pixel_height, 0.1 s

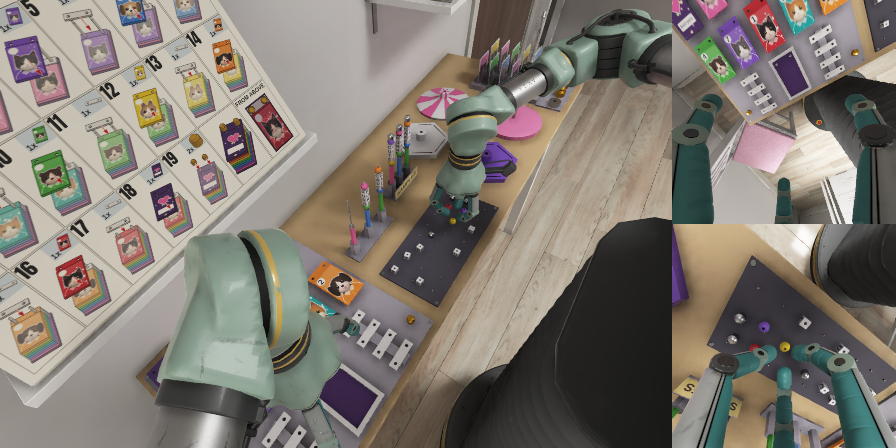R 177 652 518, 0 100 0, -52 0 -85, 21, tips 0 -19 147, 16 9 147, -16 9 146. L -90 442 110, 0 100 0, 60 0 80, 142, tips 0 82 147, 71 -41 147, -71 -41 147. Camera 699, -11 79 61, 99 14 0

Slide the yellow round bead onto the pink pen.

R454210044500500500499t500500500i499500500m500500500 L311383257
